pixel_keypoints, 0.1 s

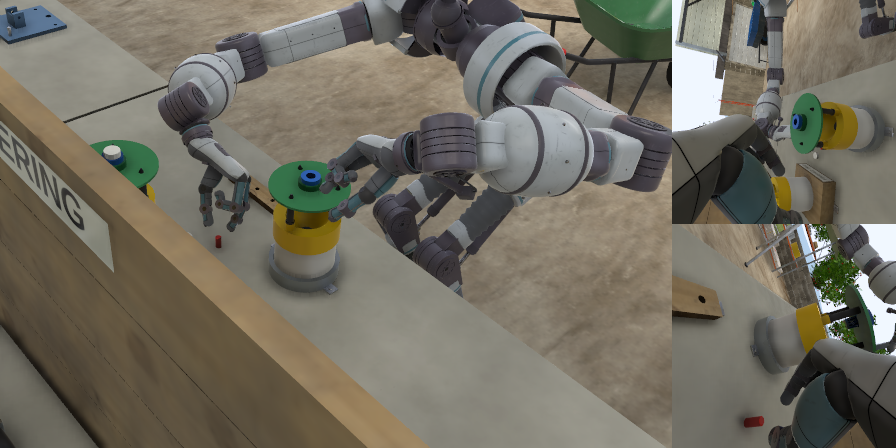R -242 -8 1687, -17 98 5, 93 17 -31, 17, tips 21 32 153, 23 84 154, 8 54 93. L -4 -44 1353, -72 62 33, 21 64 -74, 31, tips 21 -22 153, 21 -94 154, 9 -54 93. Camera 1159, 8 -77 -64

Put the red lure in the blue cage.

R391422505376504504388507505t500501500i500500500m500499500 L549392500500474501494448499t500500500i500499500m500500500
